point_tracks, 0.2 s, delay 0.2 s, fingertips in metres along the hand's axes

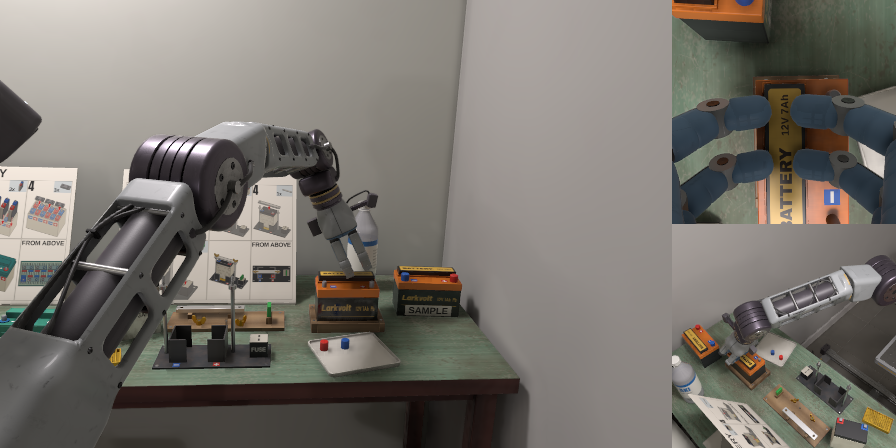R 45 92 1039, 39 88 28, 11 26 -96, 10, tips 18 -14 131, 18 12 131, -18 13 129, -18 -15 129. Camera 454, 4 -97 -25
0: (334.0, 216.2, 1.006)
1: (356.6, 267.1, 1.054)
2: (358.9, 272.4, 1.025)
3 thumb: (0.018, -0.014, 0.131)
4 index: (0.018, 0.012, 0.131)
5 middle: (-0.018, 0.013, 0.129)
6 ring: (-0.018, -0.015, 0.129)

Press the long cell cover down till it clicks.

0: (333.8, 227.7, 1.012)
1: (356.6, 278.9, 1.054)
2: (358.1, 282.5, 1.035)
3 thumb: (0.018, -0.008, 0.131)
4 index: (0.018, 0.004, 0.131)
5 middle: (-0.018, 0.010, 0.130)
6 ring: (-0.018, -0.012, 0.130)
